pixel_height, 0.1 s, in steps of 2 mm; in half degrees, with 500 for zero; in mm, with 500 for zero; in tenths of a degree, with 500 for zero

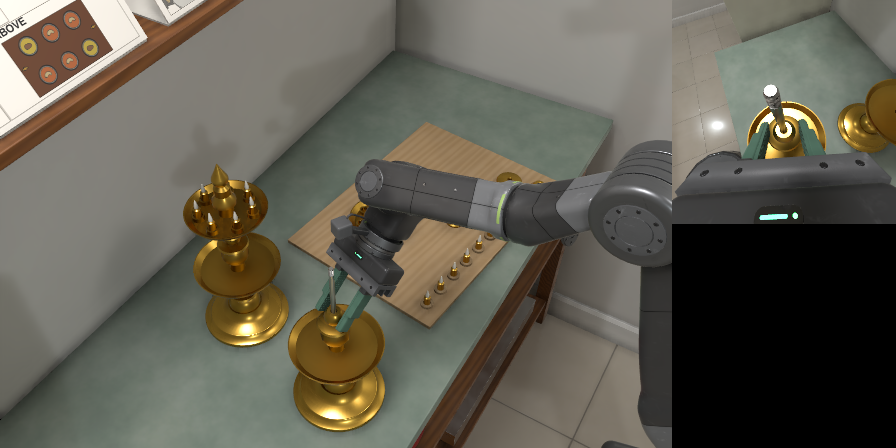R -38 890 678, -51 76 -40, -61 0 79, 41. Base. Camera 1912, -3 72 70, 100 4 0

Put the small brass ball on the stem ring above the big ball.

R333312511500500500503 B500500500
